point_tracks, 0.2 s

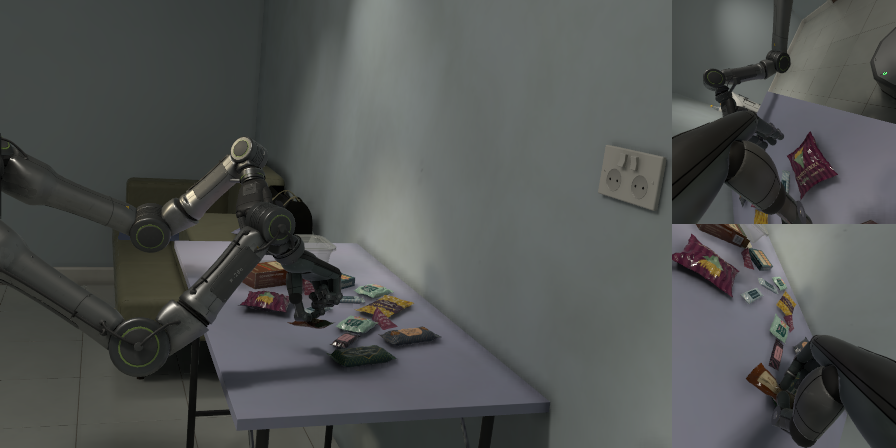R -44 201 1564, 13 99 5, 59 -12 80, 0, tips 21 40 128, 22 62 130, 8 51 86, -12 48 77, -26 47 69. L -192 55 1877, 26 95 18, 8 -20 98, 114, tips 18 13 147, 25 -124 148, 5 -124 149, -15 -125 145, -33 -123 122. Camera 613, 9 -97 -21
0: (305.7, 263.3, 1.558)
1: (310.4, 322.1, 1.556)
2: (316.4, 319.9, 1.572)
3: (0.021, 0.040, 0.128)
4: (0.022, 0.062, 0.130)
5: (0.008, 0.051, 0.086)
6: (-0.012, 0.048, 0.077)
7: (-0.026, 0.047, 0.069)
10: (243.7, 198.9, 1.856)
11: (261.9, 239.3, 1.943)
12: (252.3, 252.0, 1.812)
13: (0.018, 0.013, 0.147)
14: (0.025, -0.124, 0.148)
15: (0.005, -0.124, 0.149)
16: (-0.015, -0.125, 0.145)
17: (-0.033, -0.123, 0.122)

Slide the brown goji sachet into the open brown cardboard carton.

0: (283.3, 254.6, 1.608)
1: (288.0, 311.4, 1.609)
2: (293.6, 309.3, 1.625)
3: (0.021, 0.041, 0.127)
4: (0.023, 0.061, 0.129)
5: (0.008, 0.052, 0.087)
7: (-0.025, 0.047, 0.069)
10: (243.7, 198.9, 1.856)
11: (261.9, 239.2, 1.943)
12: (252.3, 252.0, 1.812)
